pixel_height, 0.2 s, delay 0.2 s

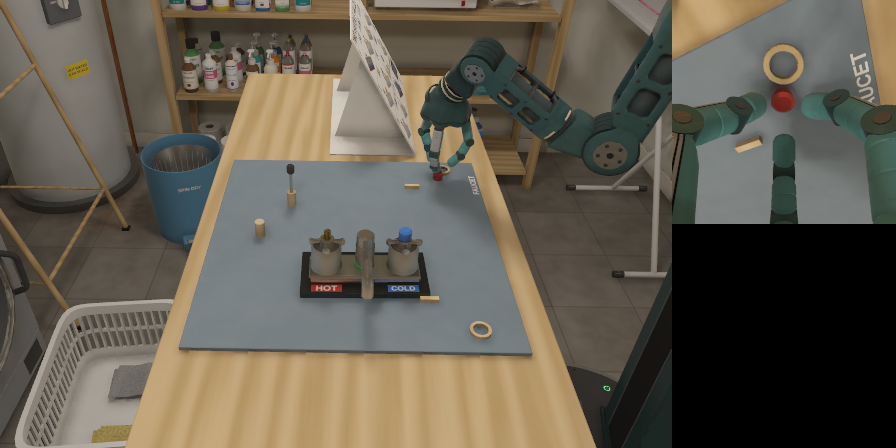R 218 627 1061, 0 100 -1, 58 -1 -82, 31, tips 0 -24 152, 20 12 152, -21 12 152. Base. Camera 680, 0 60 80, 100 -1 0

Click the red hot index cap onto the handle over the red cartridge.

R438164043501505500501t500500500i500500500m501499500 B500500500
